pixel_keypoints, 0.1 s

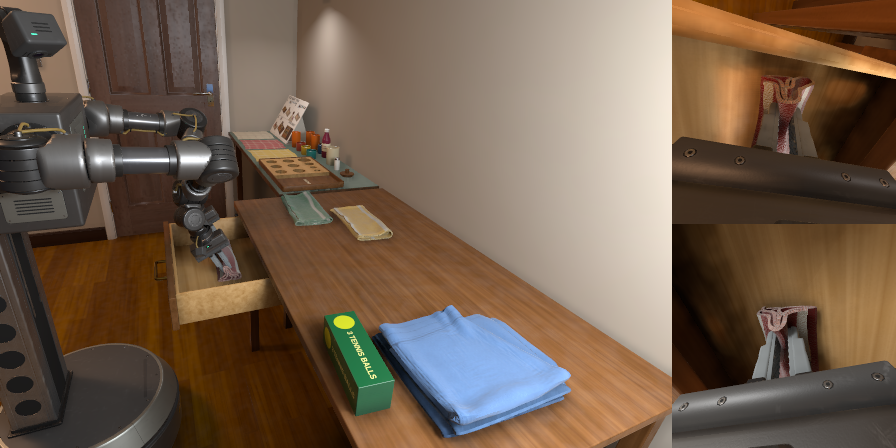R -364 140 1288, 36 76 54, -84 51 -16, 11. L -445 58 1458, 37 76 54, 84 -52 16, 13. Base. Camera 1353, 6 -91 -41

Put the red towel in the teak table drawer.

R369522500392559499386565500 L363485500383519500377524501 B500500500
